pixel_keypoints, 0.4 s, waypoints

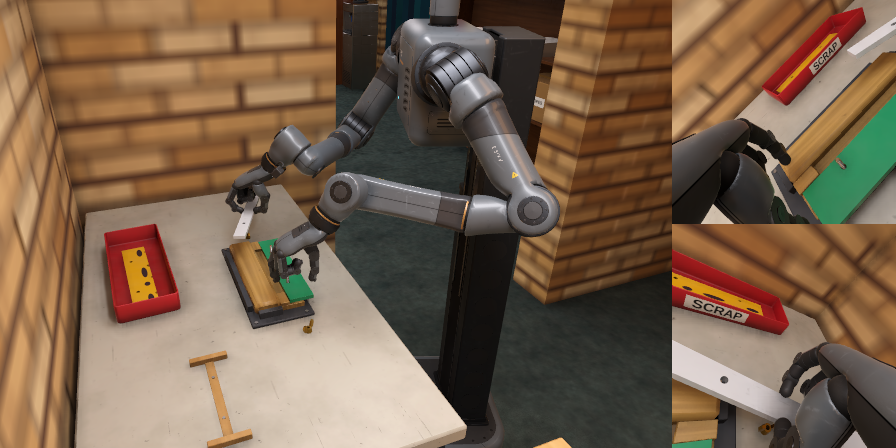R -225 -30 1373, -5 89 46, -98 -14 17, 12, tips 17 27 108, 26 65 109, 6 45 63, -14 43 56. L -87 111 1114, -1 89 45, 98 -8 17, 38, tips 17 -9 124, 27 -84 125, 6 -44 74, -13 -41 66. Base. Camera 696, 0 -89 -46

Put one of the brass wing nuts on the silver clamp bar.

R418455418423524422415524417t503515493i499486493m500500500r500500500 L466551434484629433452628443t500500500i500501500m500500499r500500501 B500500500
